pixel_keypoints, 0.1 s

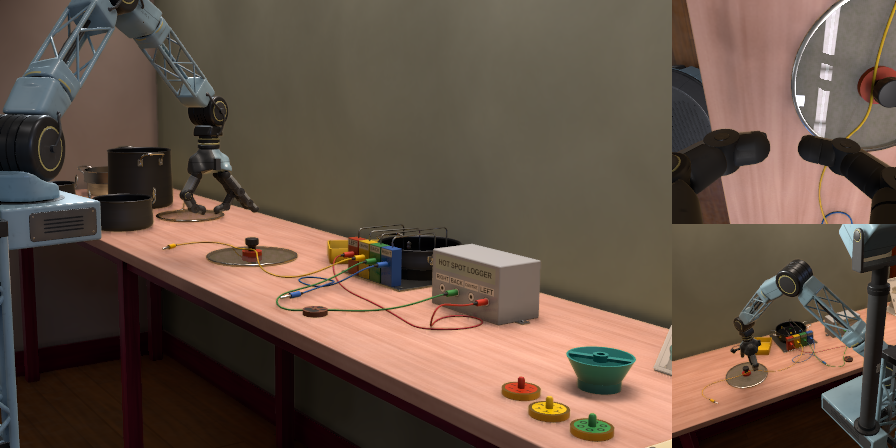R -346 -31 2635, 0 99 12, 86 -6 50, 22, tips 0 -24 158, 30 124 157, 0 22 160, -30 121 160. Camera 559, 0 -99 -17

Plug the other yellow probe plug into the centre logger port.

R359415513351480515369478512t500499500i500500500m500500500r500504496
